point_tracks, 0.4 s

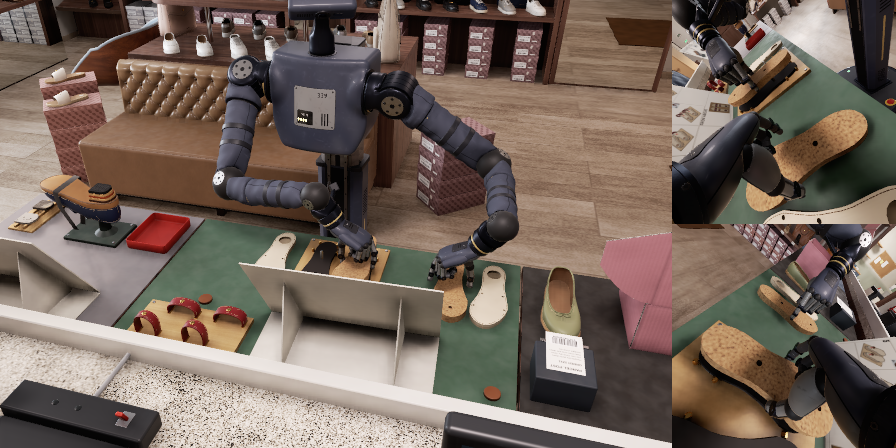R 58 101 1536, 3 84 54, 96 13 -25, 43, tips 15 6 124, 15 85 125, 7 45 63, -10 43 56, -22 41 51. L 294 144 1502, 1 83 55, 96 15 -23, 59, tips 15 4 124, 15 -98 126, 6 -44 74, -10 -40 66, -21 -39 60. Camera 988, -1 -84 -55
0: (356.6, 223.2, 1.471)
1: (345.5, 259.6, 1.544)
2: (368.7, 263.1, 1.528)
3: (0.015, 0.006, 0.124)
4: (0.015, 0.085, 0.125)
5: (0.007, 0.045, 0.063)
6: (-0.010, 0.043, 0.056)
7: (-0.022, 0.041, 0.051)
10: (454.0, 241.0, 1.436)
11: (464.5, 281.5, 1.493)
12: (433.6, 276.3, 1.511)
13: (0.015, 0.004, 0.124)
14: (0.015, -0.098, 0.126)
15: (0.006, -0.044, 0.074)
16: (-0.010, -0.040, 0.066)
17: (-0.021, -0.039, 0.060)

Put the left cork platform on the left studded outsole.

0: (356.4, 230.9, 1.484)
1: (348.2, 267.0, 1.555)
2: (365.5, 269.7, 1.543)
3: (0.017, 0.038, 0.120)
4: (0.018, 0.055, 0.120)
6: (-0.010, 0.044, 0.055)
7: (-0.021, 0.041, 0.051)
10: (453.9, 241.0, 1.436)
11: (464.5, 281.4, 1.493)
12: (433.5, 276.3, 1.512)
